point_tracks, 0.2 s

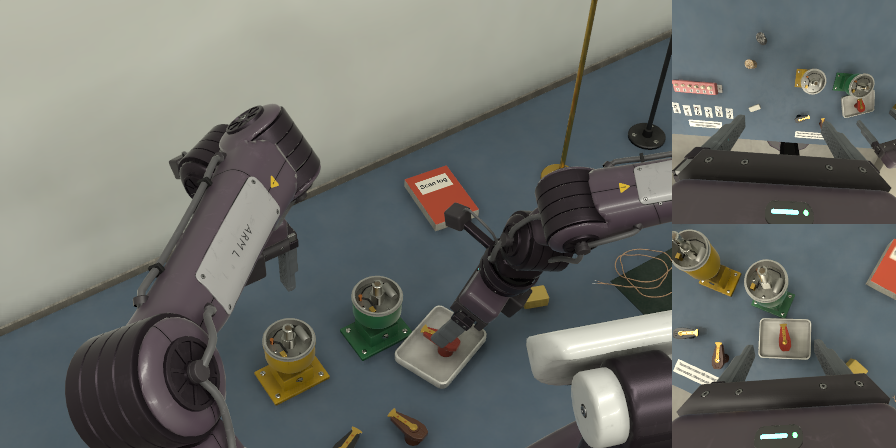R 159 114 1386, -34 45 82, 52 -64 57, 86. L -107 85 1193, 2 67 74, 86 -39 34, 110. Camera 1208, -2 -67 -74
0: (501.2, 272.5, 1.287)
1: (438.9, 339.6, 1.356)
2: (475.8, 283.6, 1.416)
10: (229.5, 227.6, 1.104)
11: (290.0, 275.6, 1.214)
12: (186.6, 324.4, 1.171)

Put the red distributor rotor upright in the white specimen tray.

0: (501.6, 262.3, 1.272)
1: (434.8, 337.9, 1.335)
2: (480.8, 268.5, 1.408)
10: (229.6, 227.6, 1.104)
11: (290.0, 275.6, 1.215)
12: (186.7, 324.3, 1.171)
